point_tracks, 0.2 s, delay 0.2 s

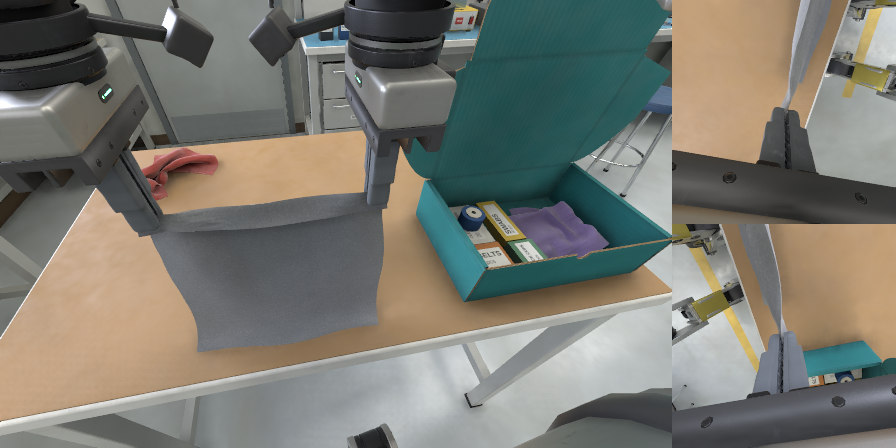R 41 -35 289, 1 70 71, -18 -70 69, 2. L -176 -9 262, 0 70 72, 18 70 -69, 2. Base. Head -17 46. Camera 393, 0 -70 -72
0: (391.5, 55.5, 0.204)
1: (378.8, 195.2, 0.281)
2: (372.8, 181.8, 0.297)
10: (50.0, 72.7, 0.176)
11: (139.8, 221.7, 0.254)
12: (146.6, 205.3, 0.270)
base: (0.000, 0.000, 0.000)
head: (-0.300, 0.801)

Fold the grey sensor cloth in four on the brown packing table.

0: (376.1, 69.7, 0.241)
1: (368.7, 190.3, 0.318)
2: (363.4, 177.3, 0.335)
10: (91.4, 86.3, 0.212)
11: (158.7, 213.6, 0.290)
12: (164.3, 198.0, 0.307)
